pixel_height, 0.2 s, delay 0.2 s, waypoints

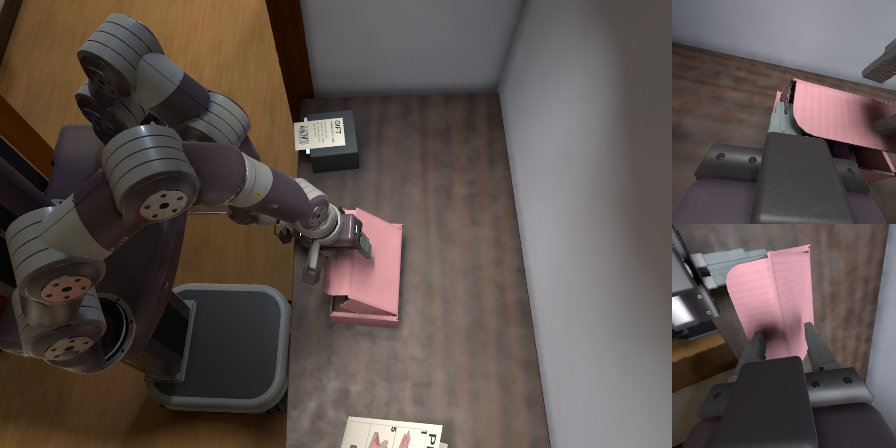R -32 952 393, 29 96 4, 95 -28 -10, 57. L -25 1015 487, 97 24 -6, -5 -4 -100, 2. Base. Camera 1119, -6 90 43, 100 6 0

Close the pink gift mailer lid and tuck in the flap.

R347247179500500500501 L353219104499499502520 B500500500
